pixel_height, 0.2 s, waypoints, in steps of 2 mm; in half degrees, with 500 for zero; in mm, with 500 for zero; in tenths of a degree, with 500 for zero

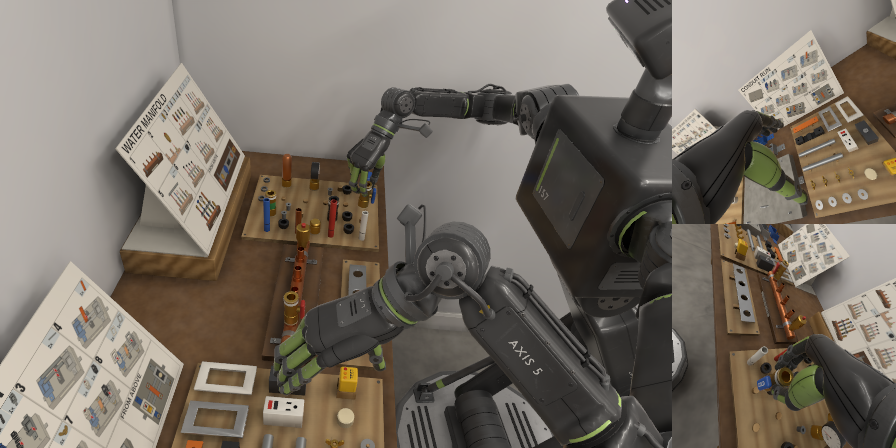R 131 714 1012, 0 100 0, -67 0 -74, 20, tips 15 28 124, 24 62 126, 6 63 125, -10 42 56, -22 42 51. L 36 522 357, 0 100 0, 100 0 8, 96, tips 15 12 123, 21 -106 124, 4 -106 125, -13 -107 122, -28 -104 102. Base. Camera 1635, 5 64 77, 100 -8 0

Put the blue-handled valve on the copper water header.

R362181477500500500485t502517495i498491497m500492497r500501499l500500500 L332363557500500500500 B500500500
